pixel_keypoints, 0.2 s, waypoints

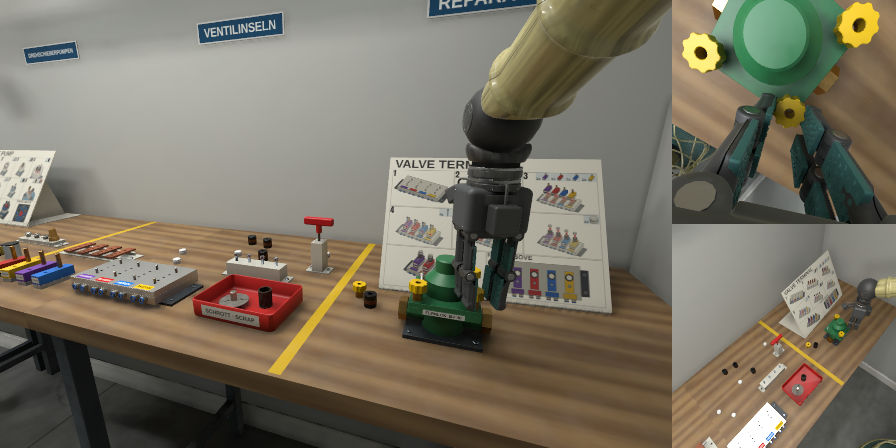R 202 93 468, 0 96 26, 100 0 0, 27. Base. Camera 321, -1 -96 -26

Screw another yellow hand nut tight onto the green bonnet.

R652472500620597501664597499 B500500500
